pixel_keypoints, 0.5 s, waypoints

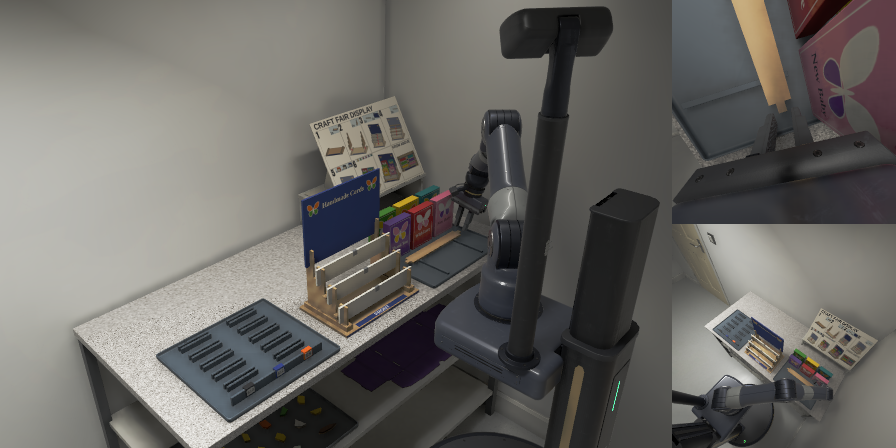R 423 3 2081, -19 85 50, -69 -48 54, 23. Base. Camera 1821, -2 -89 -46

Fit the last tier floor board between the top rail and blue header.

R632461506628511505617503506 B500500500
